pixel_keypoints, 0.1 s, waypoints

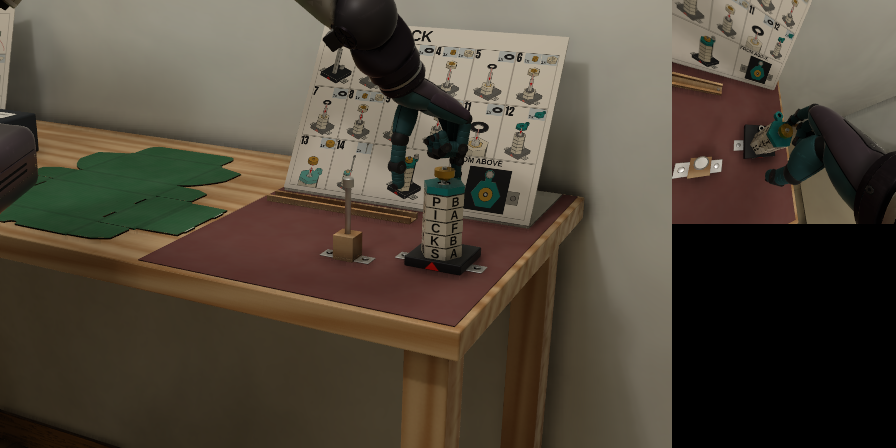R 117 -65 1236, -1 95 32, 84 -17 52, 53, tips 15 1 124, 15 95 125, 6 44 74, -10 40 66, -22 39 60. Base. Camera 465, 1 -95 -32

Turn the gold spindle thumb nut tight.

R590289486565434488607423487t500500500i500496501m500500500r500500500l500500500 B500500501
